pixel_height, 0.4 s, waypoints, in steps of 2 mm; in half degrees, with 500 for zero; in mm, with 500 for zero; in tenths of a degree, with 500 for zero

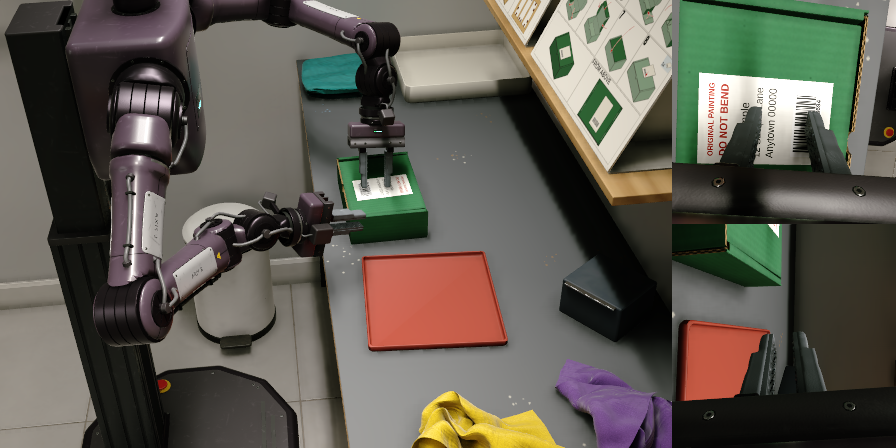R 2 956 1373, 85 26 46, 23 -97 12, 14. L 43 989 1559, -3 94 -35, -99 -7 -11, 37. Base. Camera 1870, -2 57 82, 100 4 0

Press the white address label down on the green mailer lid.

R358222458500500500536 L373170450500500501501 B500500500
